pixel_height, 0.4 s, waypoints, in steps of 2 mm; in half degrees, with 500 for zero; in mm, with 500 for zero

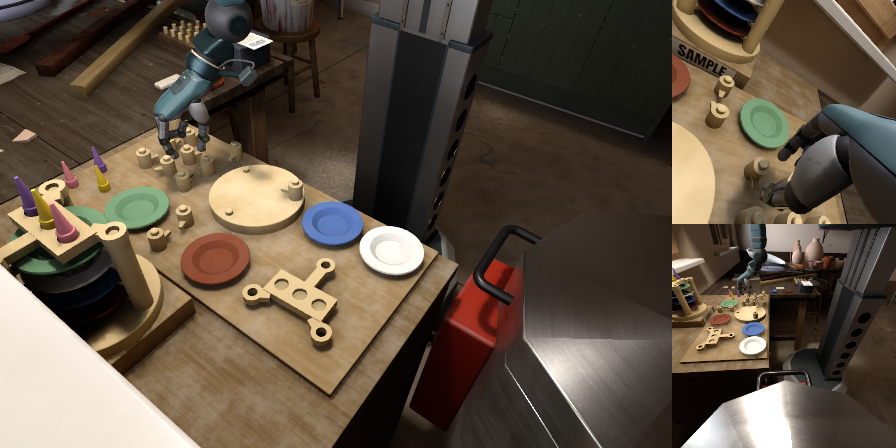R -246 480 676, 2 100 -2, -86 1 -51, 19, tips 15 23 124, 15 71 126, 6 43 74. Camera 1294, 4 70 72, 100 -5 0

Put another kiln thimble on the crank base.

R176146405496511498501t500500500i500500500m500500500
